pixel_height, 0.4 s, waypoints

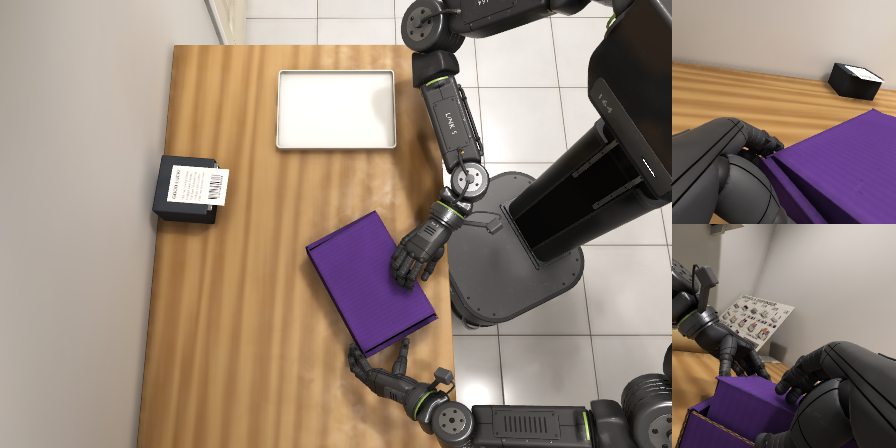R 147 952 151, -16 75 -65, -72 -54 -44, 36, tips 13 15 105, 18 64 105, 3 64 106, -10 66 102, -23 66 92. L 79 991 34, -7 63 78, 99 -5 13, 81, tips 12 10 103, 18 -89 104, 3 -90 105, -11 -90 102, -23 -88 86. Base. Camera 1056, 0 96 26, 100 0 0

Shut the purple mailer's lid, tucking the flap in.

R417280090516500469502t500499500i500500500m500500500r500497500l500500500 L379346065t500500500i499500500m500500500r500500500l499500499 B500500500
